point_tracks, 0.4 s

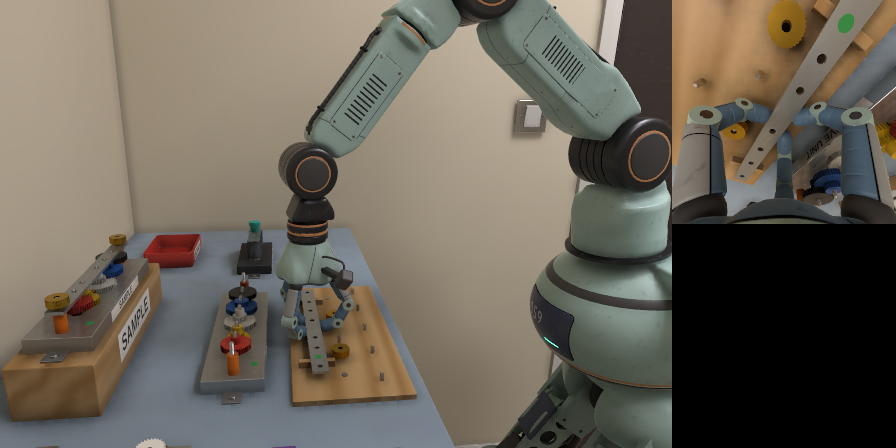R -43 165 771, -1 96 27, -99 2 -11, 25, tips 0 -24 133, 15 10 132, -17 10 131. Base. Camera 1236, 1 -96 -28
0: (306.7, 256.8, 0.738)
1: (321.8, 329.3, 0.773)
2: (292.4, 330.7, 0.768)
3: (0.000, -0.024, 0.133)
4: (0.015, 0.010, 0.132)
5: (-0.017, 0.010, 0.131)
base: (0.000, 0.000, 0.000)

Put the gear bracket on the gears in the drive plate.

0: (292.0, 236.5, 0.727)
1: (302.8, 311.3, 0.761)
2: (283.2, 312.1, 0.758)
3: (0.000, -0.020, 0.131)
4: (0.013, 0.006, 0.130)
5: (-0.015, 0.007, 0.130)
